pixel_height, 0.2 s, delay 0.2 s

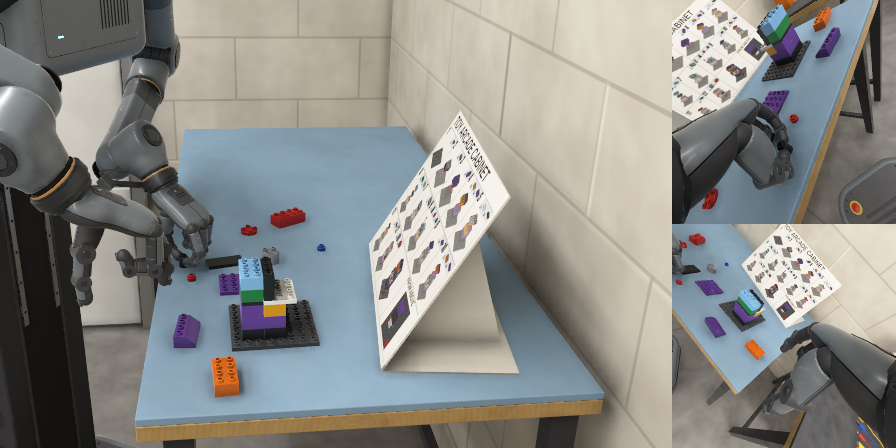R -230 424 810, 0 100 0, 90 0 44, 52, tips 17 0 124, 28 93 125, 6 44 75, -13 40 67. L -249 609 1250, 1 100 0, -87 1 50, 3, tips 17 -30 107, 25 -56 109, 6 -44 67, -13 -41 59. Base. Camera 617, 1 39 92, 100 -2 0

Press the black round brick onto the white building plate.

R127284193500500500501t500499500i500500500m500500500r500500500 L193243052500503499497t501494498i500507496m500500497r500499499 B500500500
